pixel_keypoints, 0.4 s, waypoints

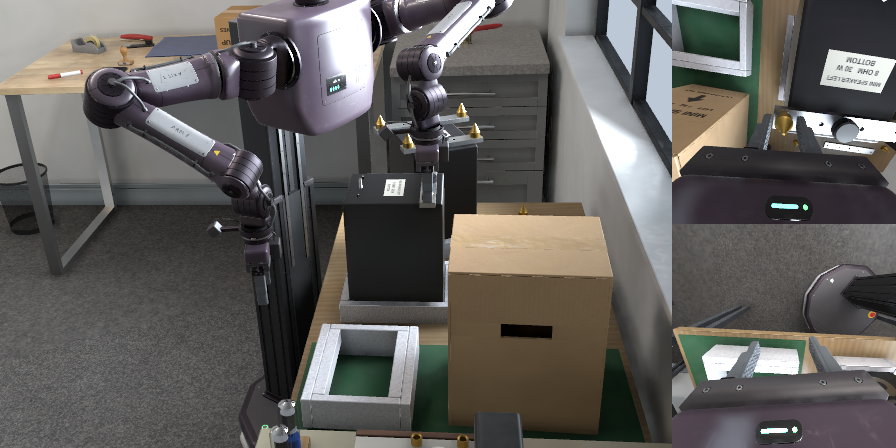R -151 136 1747, 7 89 45, -1 -45 89, 70. L 197 -67 1791, 6 89 45, 9 -45 89, 35. Base. Camera 1790, -7 -89 -45

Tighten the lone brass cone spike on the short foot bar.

R421520500 L589375500582447497599458502 B500500500
